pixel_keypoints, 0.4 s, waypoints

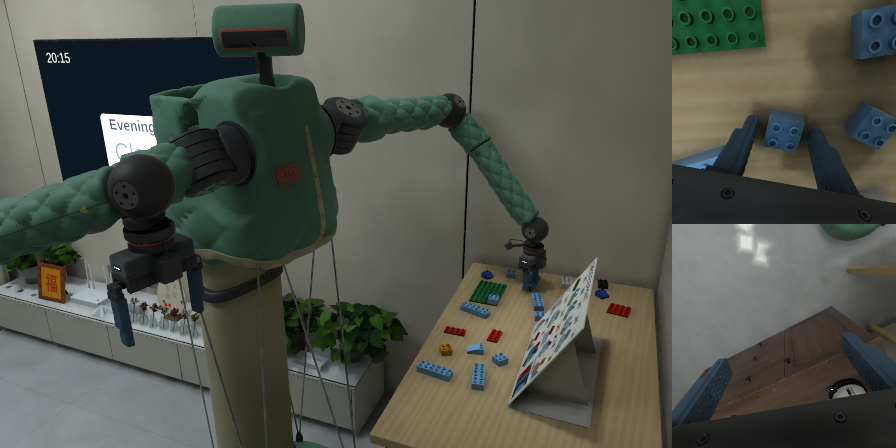R -257 143 868, 4 93 36, 65 -29 70, 110. L 683 212 2047, 4 93 36, 70 -28 65, 50. Base. Camera 970, -4 -93 -35

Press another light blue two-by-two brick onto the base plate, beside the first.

R315531500288669500363616500 L694543500693587495689591506 B500500500
